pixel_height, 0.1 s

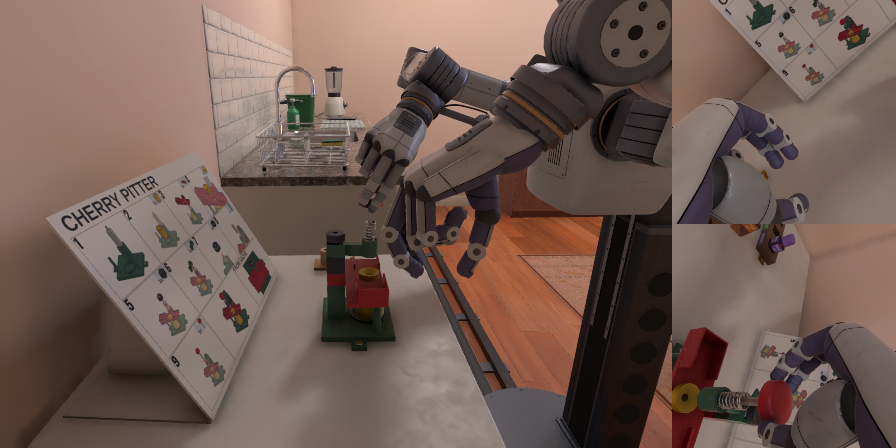R 55 180 640, -48 87 11, -26 -2 -96, 32, tips 15 23 124, 24 70 126, 6 69 125, -10 42 56, -22 42 51. L 98 168 370, 0 100 0, 98 0 -18, 30, tips 15 -24 124, 24 -69 126, 6 -70 125, -10 -40 66, -21 -39 60. Camera 402, 0 33 94, 100 1 0

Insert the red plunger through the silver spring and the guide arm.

R373200215500500500486t502520495i499491498m500491497r500500500l501500500 L440260234500500500499t500501500i500500500m500500500r500500500l500500500
